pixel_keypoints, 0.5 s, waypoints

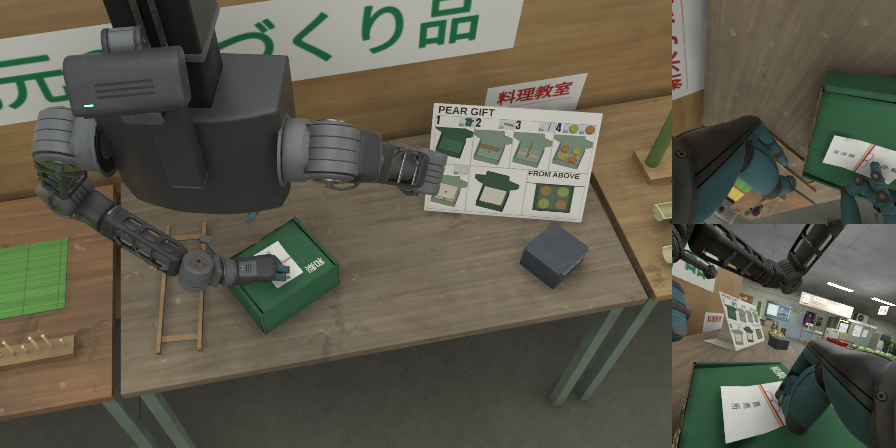R -134 109 1695, 49 18 86, 87 -18 -46, 0, tips 21 44 81, 18 45 124, 6 44 74, -10 40 66. L -211 -18 1716, -35 90 -24, 35 -11 -93, 9, tips 16 -30 124, 15 -64 125, 6 -44 74, -10 -40 66. Base. Camera 2349, -4 -57 -82

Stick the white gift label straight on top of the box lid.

R406537513432548512439546512t500501499i498506503m500500500r500500500 L433424500417486498413489502t500500500i499500500m500500500r500500500 B500500500
